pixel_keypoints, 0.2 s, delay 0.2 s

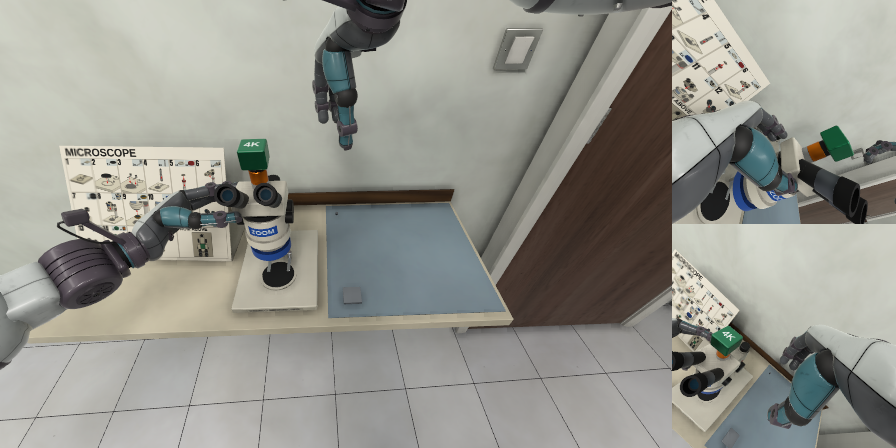R 2 -163 466, 0 73 68, -25 -66 71, 76, tips 21 10 153, 34 106 155, 9 106 155. L -207 -37 566, 98 -15 16, 22 56 -80, 78, tips 18 -18 156, 33 -112 157, 9 -119 154. Base. Head -3 43. Camera 1353, 0 -73 -68

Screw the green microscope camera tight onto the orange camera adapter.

R501219500507367504493333497t499500500i500500500m500500500 L301494472364506456373458487t503517499i500494498m500497500 B500500500 E501500
